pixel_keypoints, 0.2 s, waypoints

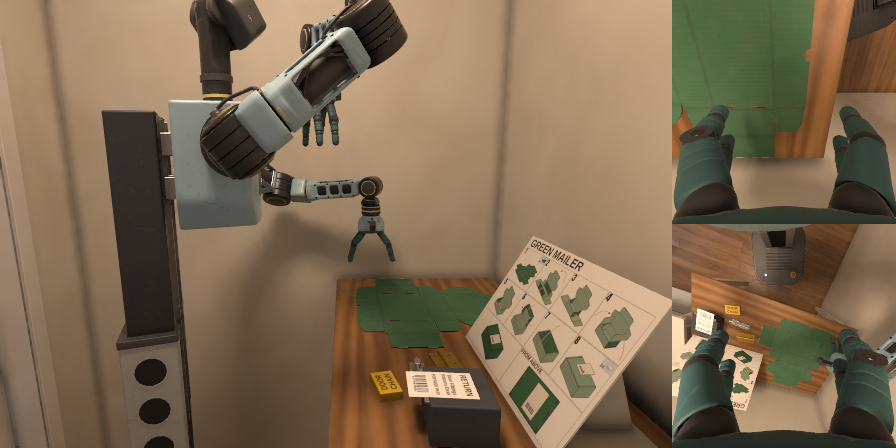R -39 -198 950, 1 98 18, -31 -17 94, 112, tips 19 -66 131, 19 66 131, -19 66 131, -19 -66 131. L 112 103 1276, 2 98 18, -100 1 3, 112, tips 19 66 131, 19 -66 131, -19 -66 131, -19 66 131. Base. Camera 1260, -1 -98 -19

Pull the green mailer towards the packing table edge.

R483294493492373494476374494 L534491496513547497554546497i500500500m500500500 B500500500
